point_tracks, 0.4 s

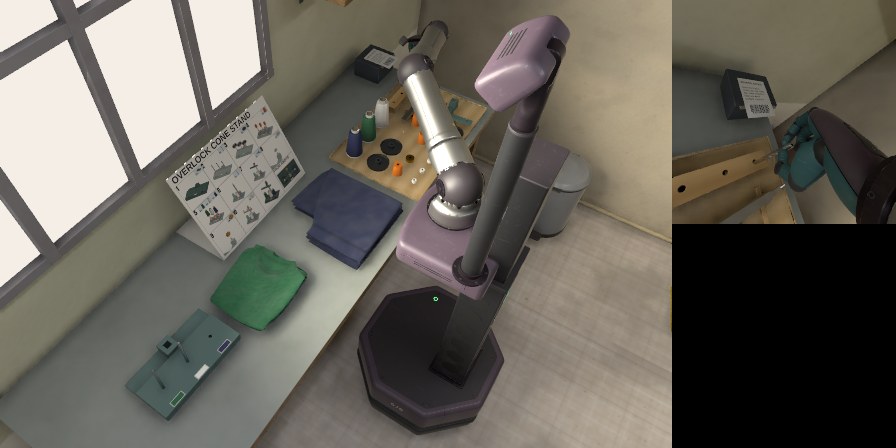R 283 -594 2002, -2 55 83, -22 -82 53, 0, tips 17 35 106, 19 53 108, 6 44 67, -9 40 59, -21 41 54. Base. Camera 1363, 1 -61 -79
0: (417.1, 32.8, 1.902)
1: (413.2, 62.2, 1.997)
2: (411.6, 58.6, 2.008)
3: (0.017, 0.035, 0.106)
4: (0.019, 0.053, 0.108)
5: (0.006, 0.044, 0.067)
6: (-0.009, 0.040, 0.059)
7: (-0.021, 0.041, 0.054)
base: (0.000, 0.000, 0.000)

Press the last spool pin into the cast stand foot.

0: (413.5, 19.4, 1.808)
1: (409.5, 51.0, 1.903)
2: (407.4, 47.3, 1.914)
3: (0.018, 0.042, 0.103)
4: (0.020, 0.047, 0.105)
5: (0.006, 0.044, 0.063)
6: (-0.010, 0.041, 0.057)
7: (-0.021, 0.042, 0.052)
